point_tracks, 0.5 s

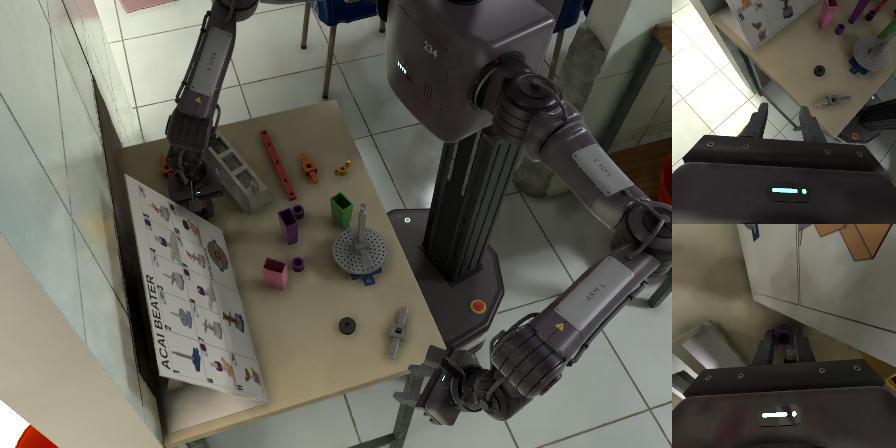R -306 -25 1497, 0 56 83, -95 25 -17, 26. L 123 268 1096, -55 16 82, 51 -71 49, 44. Base. Camera 1240, 0 -56 -83
0: (192.0, 179.6, 1.397)
1: (211.4, 209.4, 1.501)
2: (191.3, 214.4, 1.493)
10: (459.1, 386.2, 0.998)
11: (416.9, 367.3, 1.111)
12: (399.4, 399.0, 1.080)
base: (0.000, 0.000, 0.000)

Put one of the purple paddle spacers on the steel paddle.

0: (199.7, 165.4, 1.345)
1: (213.3, 198.8, 1.446)
2: (204.3, 200.9, 1.443)
10: (459.0, 386.2, 0.998)
11: (416.9, 367.3, 1.111)
12: (399.3, 398.9, 1.080)
